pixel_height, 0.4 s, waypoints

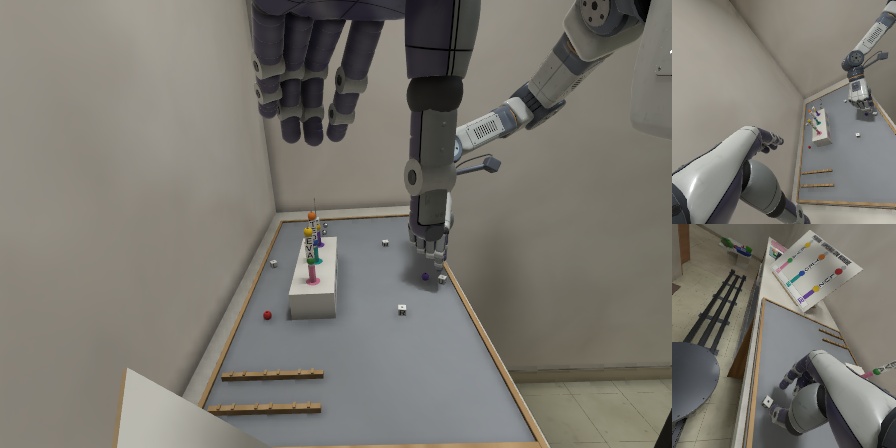R 187 343 592, 7 100 -4, -42 -1 -91, 13, tips 15 27 124, 16 67 126, 6 43 74, -10 40 66, -21 39 59. L 16 45 198, -11 97 23, 39 26 -88, 96, tips 15 12 123, 21 -106 124, 4 -106 125, -13 -107 122, -28 -104 102. Base. Camera 408, -3 39 92, 100 7 0

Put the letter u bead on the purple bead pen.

R441271036501510500501t500499500i500500500m500501500r500500500l500500500 B500500500
